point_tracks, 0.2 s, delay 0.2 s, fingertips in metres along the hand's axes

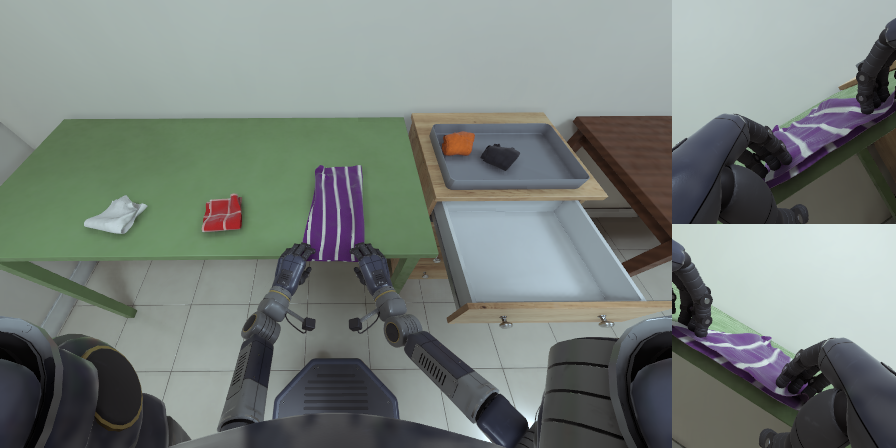R 59 109 769, -32 -15 94, -15 -97 -20, 44, tips 15 18 125, 21 76 126, 4 78 125, -13 77 122, -28 68 109. L -78 109 768, 31 -15 94, -14 97 20, 43, tips 15 -18 124, 21 -75 126, 4 -77 126, -12 -76 122, -28 -71 109. Base. Head 0 56. Camera 1491, 0 -56 -83
0: (373.2, 273.2, 0.656)
1: (356.2, 269.9, 0.775)
2: (353.3, 249.6, 0.762)
3 thumb: (0.015, 0.018, 0.125)
4 index: (0.021, 0.076, 0.126)
5 middle: (0.004, 0.078, 0.125)
6 ring: (-0.013, 0.077, 0.122)
7 little: (-0.028, 0.068, 0.109)
10: (289.2, 273.1, 0.655)
11: (307.3, 269.6, 0.774)
12: (309.9, 249.7, 0.762)
13 thumb: (0.015, -0.018, 0.124)
14 index: (0.021, -0.075, 0.126)
15 middle: (0.004, -0.077, 0.126)
16 ring: (-0.012, -0.076, 0.122)
17 little: (-0.028, -0.071, 0.109)
base: (0.000, 0.000, 0.000)
head: (-0.001, 0.978)

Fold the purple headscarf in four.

0: (373.3, 273.6, 0.651)
1: (355.8, 268.0, 0.768)
2: (353.6, 252.2, 0.758)
3 thumb: (0.015, 0.025, 0.125)
4 index: (0.021, 0.067, 0.126)
5 middle: (0.004, 0.070, 0.125)
6 ring: (-0.013, 0.068, 0.121)
7 little: (-0.028, 0.060, 0.109)
10: (289.4, 273.6, 0.650)
11: (307.9, 267.7, 0.768)
12: (309.9, 252.4, 0.758)
13 thumb: (0.015, -0.025, 0.124)
14 index: (0.021, -0.064, 0.126)
15 middle: (0.004, -0.069, 0.125)
16 ring: (-0.012, -0.066, 0.122)
17 little: (-0.028, -0.063, 0.109)
